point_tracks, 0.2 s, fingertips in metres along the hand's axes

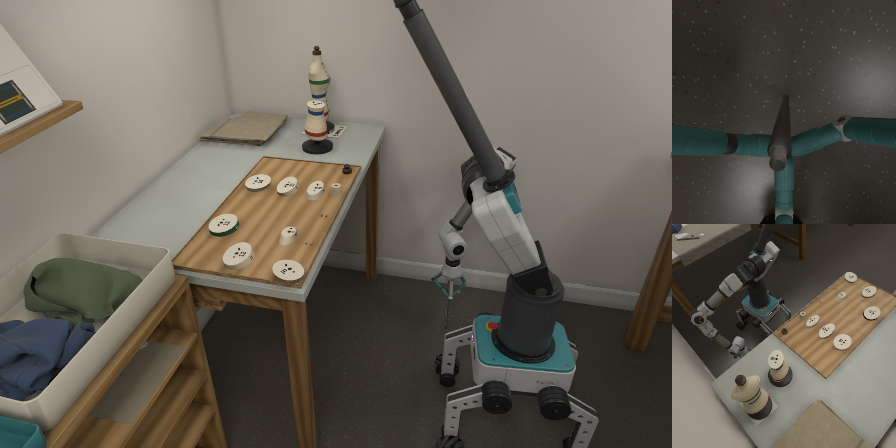R 477 327 2214, 3 84 54, 79 32 -53, 4, tips 0 -8 167, 8 5 167, -7 4 167. Base. Camera 1652, -3 -84 -55
0: (449.8, 277.9, 2.149)
1: (444.7, 298.8, 2.220)
2: (449.8, 301.0, 2.207)
3 thumb: (0.000, -0.008, 0.167)
4 index: (0.008, 0.005, 0.167)
5 middle: (-0.007, 0.004, 0.167)
base: (0.000, 0.000, 0.000)

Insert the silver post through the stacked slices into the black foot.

0: (449.8, 277.9, 2.148)
1: (444.5, 298.7, 2.221)
2: (450.0, 301.1, 2.207)
3 thumb: (0.000, -0.011, 0.168)
4 index: (0.011, 0.006, 0.167)
5 middle: (-0.003, 0.002, 0.167)
